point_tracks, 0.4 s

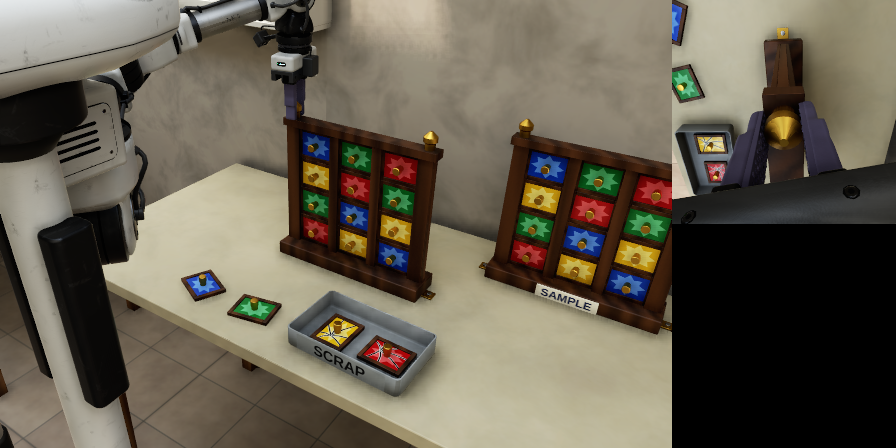R -83 -229 1173, -2 87 49, 37 -45 81, 26. Base. Camera 697, 2 -87 -49
0: (293.4, 49.7, 1.114)
1: (289.4, 113.2, 1.155)
2: (299.1, 106.7, 1.192)
base: (0.000, 0.000, 0.000)

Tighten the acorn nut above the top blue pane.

0: (292.5, 49.6, 1.115)
1: (288.7, 110.2, 1.171)
2: (298.4, 109.5, 1.176)
